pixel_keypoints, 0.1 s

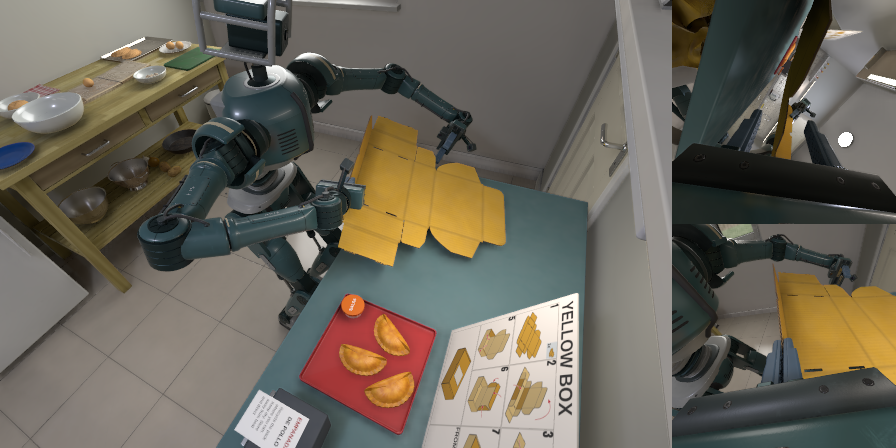R 36 -110 875, 26 -41 87, 96 16 -21, 2. L 355 -238 1121, -52 67 -53, 21 -51 -84, 60. Base. Camera 755, -7 -68 -73

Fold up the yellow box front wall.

R501459500511435499516437501 L614368489608384488596409489 B500500500
